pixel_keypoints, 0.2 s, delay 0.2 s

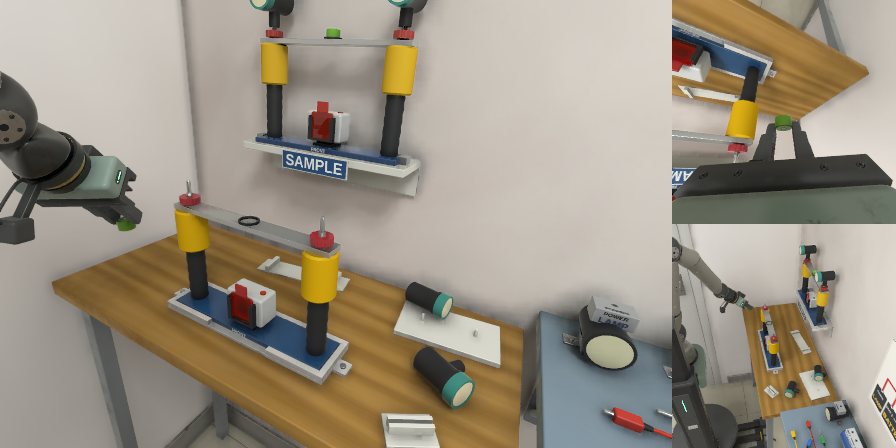R -320 -13 514, 1 41 91, -100 1 0, 22. Base. Camera 394, 7 -92 -38

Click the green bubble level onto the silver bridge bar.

R261359416326444432312444434 B500500500
